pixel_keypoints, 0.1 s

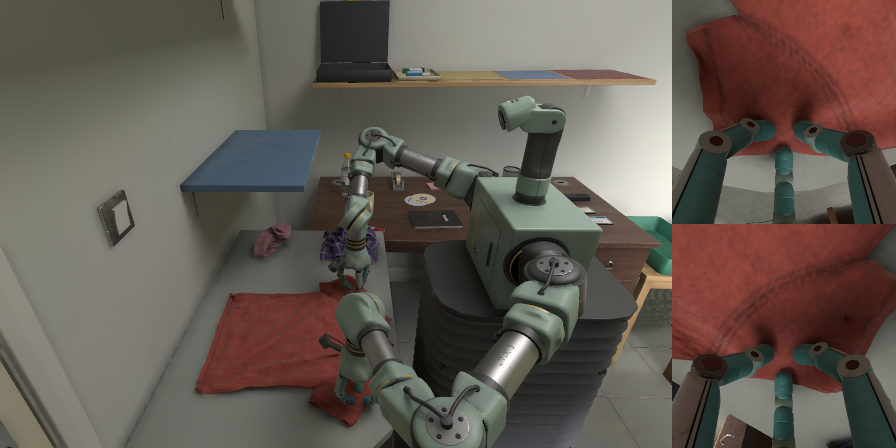R 59 196 1198, 2 88 48, -20 -46 86, 22, tips 0 -19 147, 16 9 146, -16 9 146. L 51 380 860, 1 88 48, 5 -48 88, 21, tips 0 19 147, 16 -9 147, -16 -9 147. Base. Camera 1543, -2 -88 -48

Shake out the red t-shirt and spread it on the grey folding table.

R518544501520600498516585505t500500500i501500500m500501500 L523701493523744497523772489t500500500i500499500m500500500 B500500500
